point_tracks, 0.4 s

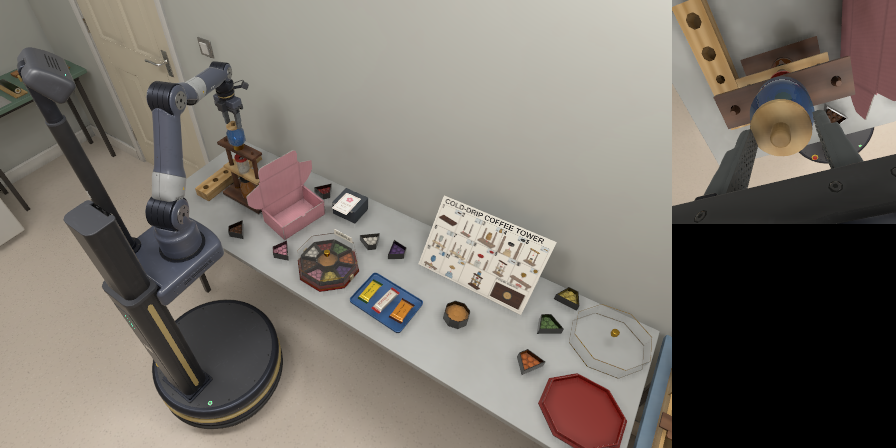R -415 -408 1851, 4 68 73, 80 41 -43, 56. Base. Camera 1476, -4 -68 -73
0: (225.7, 95.6, 1.763)
1: (225.6, 118.9, 1.867)
2: (238.9, 124.9, 1.835)
base: (0.000, 0.000, 0.000)

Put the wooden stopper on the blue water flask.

0: (222.7, 90.4, 1.737)
1: (222.8, 114.3, 1.841)
2: (236.3, 120.3, 1.809)
